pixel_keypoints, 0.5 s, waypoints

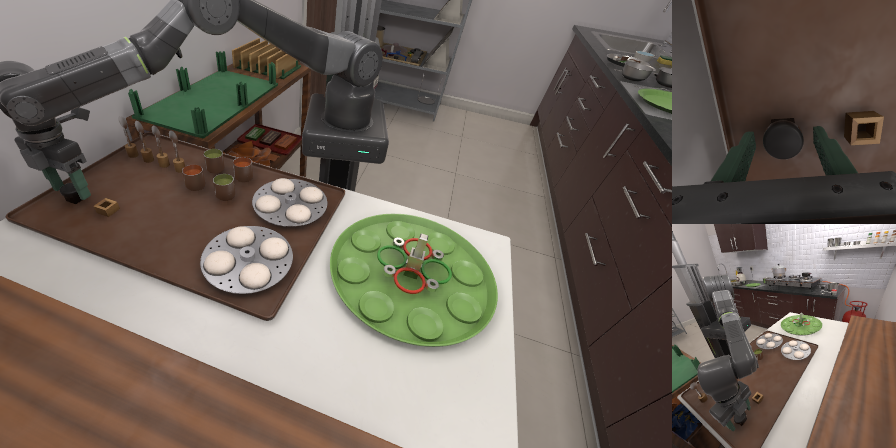R -588 -78 768, -10 73 67, 94 29 -17, 62. Base. Camera 552, 10 -73 -67

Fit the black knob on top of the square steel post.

R211368489226435488247446493 B500500500
